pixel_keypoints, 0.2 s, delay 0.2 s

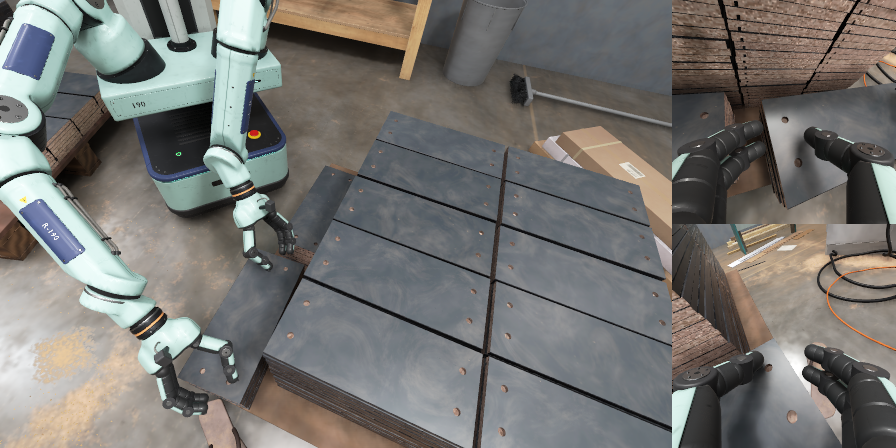R -251 340 636, 54 79 28, -76 60 -23, 51, tips 0 -38 176, 15 36 178, -15 36 178. L -161 84 824, 36 87 34, -50 49 -72, 51, tips 0 38 177, 15 -36 178, -15 -36 178. Camera 881, 8 -59 -81

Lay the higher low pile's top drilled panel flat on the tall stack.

R347666523397709520373740524t500500500i500500500m500500500 L415497482428566487443546479t500500500i500500500m500500500
